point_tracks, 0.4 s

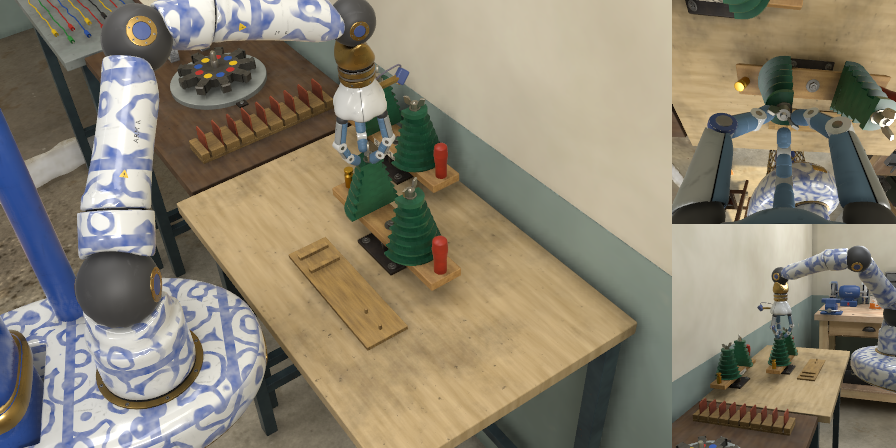R 50 -123 1409, 10 74 67, 11 66 -75, 22, tips 0 -21 147, 12 11 146, -16 9 146. Base. Camera 1040, -10 -74 -67
0: (358.0, 93.0, 1.329)
1: (362.2, 144.7, 1.424)
2: (365.3, 159.0, 1.393)
3: (0.000, -0.021, 0.147)
4: (0.012, 0.011, 0.146)
5: (-0.016, 0.009, 0.146)
base: (0.000, 0.000, 0.000)

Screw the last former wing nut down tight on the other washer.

0: (348.5, 68.3, 1.286)
1: (353.1, 124.0, 1.380)
2: (357.0, 136.7, 1.352)
3: (0.000, -0.021, 0.148)
4: (0.006, 0.010, 0.142)
5: (-0.018, 0.010, 0.146)
